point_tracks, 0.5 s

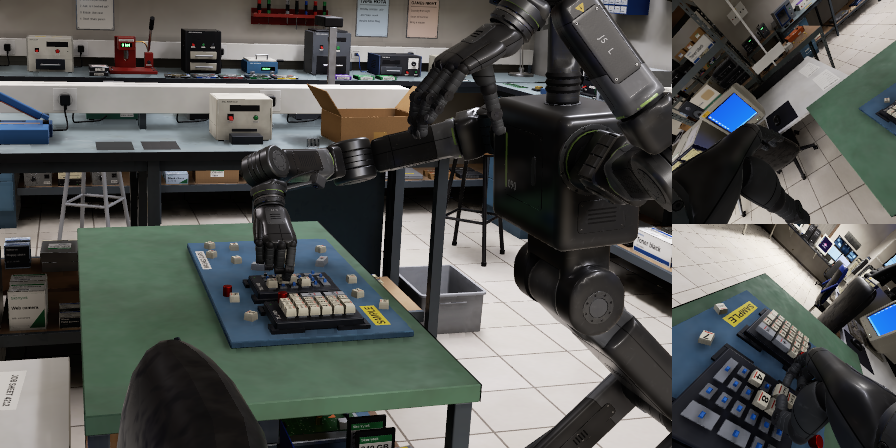R -101 105 1750, -4 97 25, 27 25 -93, 5, tips 18 32 107, 18 60 108, 7 45 63, -10 43 55, -22 42 50. L 160 -128 1229, -4 97 25, 96 -3 27, 96, tips 15 12 123, 21 -106 124, 4 -106 125, -13 -107 122, -28 -104 102. Base. Camera 589, 4 -97 -25
0: (282.6, 216.9, 1.720)
1: (279.4, 277.0, 1.762)
2: (282.3, 281.1, 1.738)
3: (0.018, 0.032, 0.107)
4: (0.018, 0.060, 0.108)
5: (0.007, 0.045, 0.063)
6: (-0.010, 0.043, 0.055)
7: (-0.022, 0.042, 0.050)
10: (463.5, 32.4, 1.199)
11: (497.3, 125.2, 1.245)
12: (415.4, 125.6, 1.213)
13: (0.015, 0.012, 0.123)
14: (0.021, -0.106, 0.124)
15: (0.004, -0.106, 0.125)
16: (-0.013, -0.107, 0.122)
17: (-0.028, -0.104, 0.102)
base: (0.000, 0.000, 0.000)

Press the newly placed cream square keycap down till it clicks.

0: (281.7, 214.8, 1.721)
1: (278.0, 274.1, 1.767)
2: (282.0, 279.7, 1.736)
3: (0.018, 0.025, 0.107)
4: (0.018, 0.068, 0.108)
5: (0.007, 0.044, 0.067)
6: (-0.010, 0.041, 0.059)
7: (-0.022, 0.040, 0.053)
10: (463.4, 32.4, 1.199)
11: (497.2, 125.3, 1.245)
12: (415.3, 125.6, 1.213)
